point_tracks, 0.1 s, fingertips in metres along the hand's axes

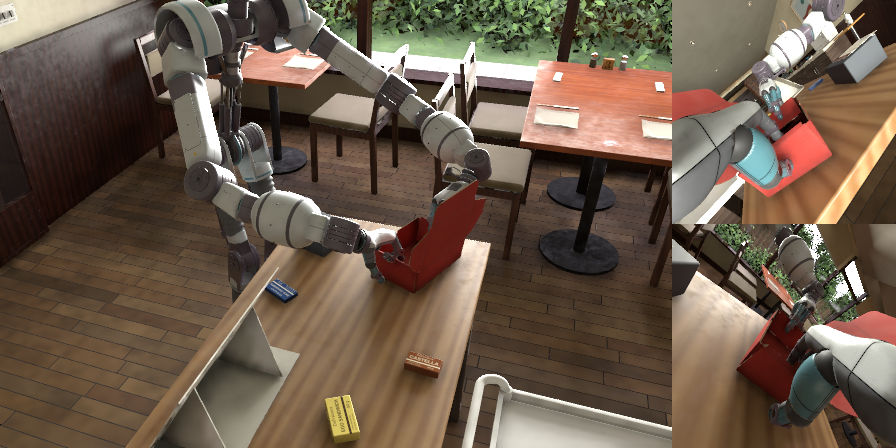R 154 123 1741, 36 77 53, 65 -62 45, 47, tips 21 12 152, 21 106 153, 8 54 92. L 320 25 1895, -18 97 15, 64 0 77, 3, tips 24 -45 150, 28 -82 155, 9 -56 78. Base. Camera 1111, -1 -84 -54
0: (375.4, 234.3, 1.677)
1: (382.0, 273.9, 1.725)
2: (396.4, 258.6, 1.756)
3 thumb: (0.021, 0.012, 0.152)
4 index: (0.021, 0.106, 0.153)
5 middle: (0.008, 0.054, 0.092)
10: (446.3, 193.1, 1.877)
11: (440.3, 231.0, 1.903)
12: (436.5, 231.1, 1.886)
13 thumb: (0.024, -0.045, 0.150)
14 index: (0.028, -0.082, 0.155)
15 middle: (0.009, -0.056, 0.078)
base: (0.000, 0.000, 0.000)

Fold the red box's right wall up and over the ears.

0: (376.0, 235.6, 1.677)
1: (382.3, 275.1, 1.725)
2: (395.7, 261.2, 1.754)
3 thumb: (0.020, 0.012, 0.152)
4 index: (0.022, 0.097, 0.153)
5 middle: (0.008, 0.054, 0.093)
10: (444.5, 191.3, 1.876)
11: (439.9, 229.2, 1.905)
12: (436.3, 229.6, 1.887)
13 thumb: (0.024, -0.046, 0.150)
14 index: (0.029, -0.080, 0.155)
